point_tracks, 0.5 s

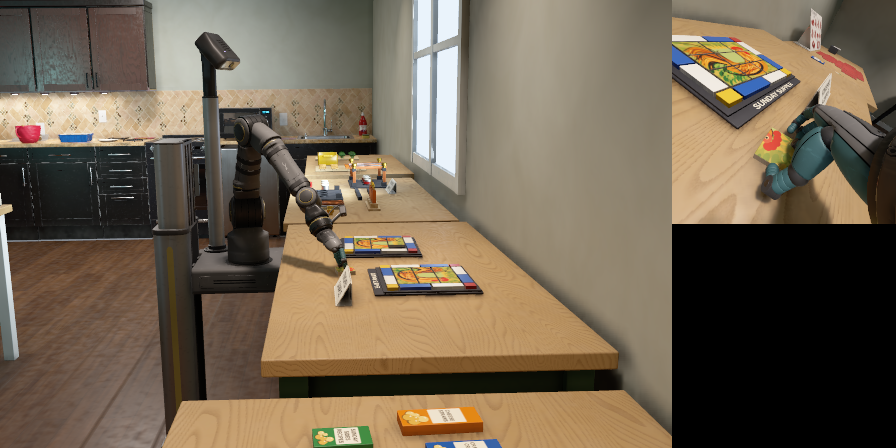R 25 119 1828, 38 89 24, 16 19 -97, 33, tips 13 7 92, 13 71 93, 5 36 62. Base. Camera 476, -1 -98 -19
0: (327.3, 227.4, 1.799)
1: (342.7, 265.0, 1.854)
2: (346.2, 270.0, 1.802)
3: (0.013, 0.007, 0.092)
4: (0.013, 0.071, 0.093)
5: (0.005, 0.036, 0.062)
base: (0.000, 0.000, 0.000)

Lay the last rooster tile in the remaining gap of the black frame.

0: (327.7, 231.6, 1.802)
1: (343.1, 269.1, 1.856)
2: (346.6, 274.2, 1.804)
3: (0.013, 0.008, 0.092)
4: (0.013, 0.071, 0.092)
